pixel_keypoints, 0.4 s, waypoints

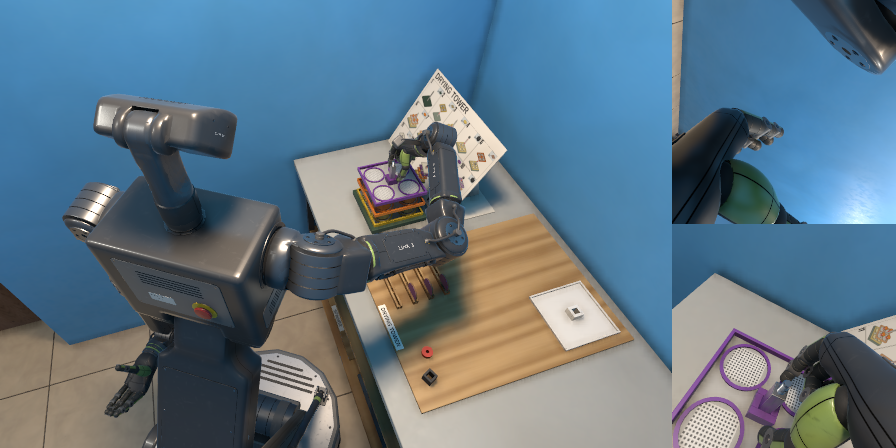R 173 -156 1294, -21 68 70, -29 -73 62, 30, tips 15 16 125, 15 77 126, 6 45 68, -10 42 59, -22 41 54. L -565 431 1150, -34 -4 -94, 7 -100 2, 96, tips 15 12 123, 21 -106 124, 4 -106 125, -13 -107 122, -28 -104 102. Base. Camera 1854, -1 -64 -77

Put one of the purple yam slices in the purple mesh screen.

R594365454586426456577414452t500500500i500500500m500499505r500499505l500499504 L316727500 B500500500
